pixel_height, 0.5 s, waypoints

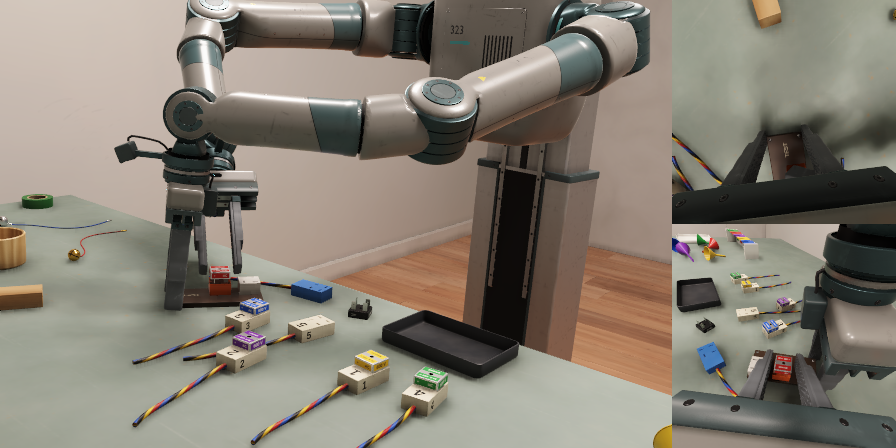R -152 324 992, 19 60 -78, -97 0 -23, 38. L -214 363 966, -10 99 -2, -22 0 98, 59. Camera 376, 1 25 97, 100 -5 0

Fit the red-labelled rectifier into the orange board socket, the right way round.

R219256062500500500496 L173291013500499500490
